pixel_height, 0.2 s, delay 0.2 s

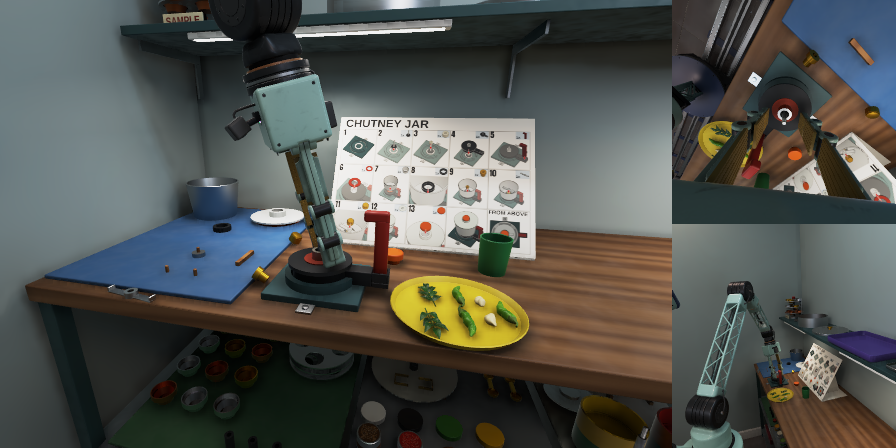R -16 192 503, 25 97 7, -29 0 96, 61. Camera 266, 0 30 95, 100 -1 0

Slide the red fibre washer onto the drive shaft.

R323231092500499500501
